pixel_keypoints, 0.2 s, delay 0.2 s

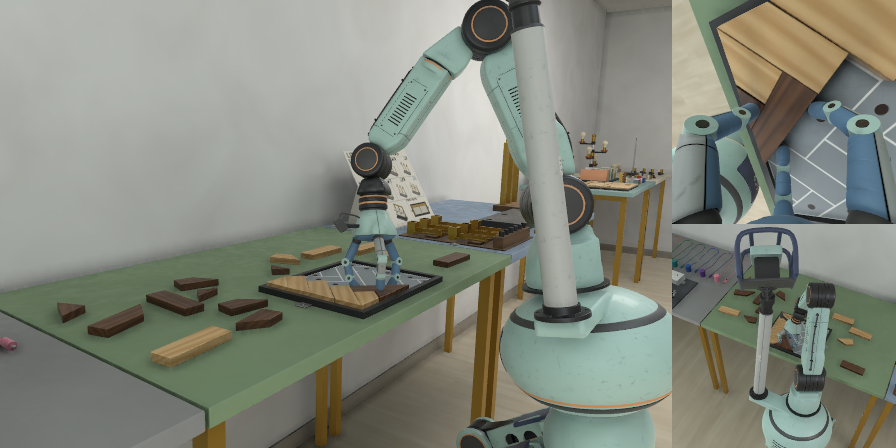R 81 121 1094, 2 99 -12, -14 12 98, 65, tips 0 -40 147, 36 19 147, -36 19 146. Base. Camera 1130, 2 -99 -17

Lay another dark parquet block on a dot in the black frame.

R536499498544585494534587500t500501500i499501501m501501501 B500500500
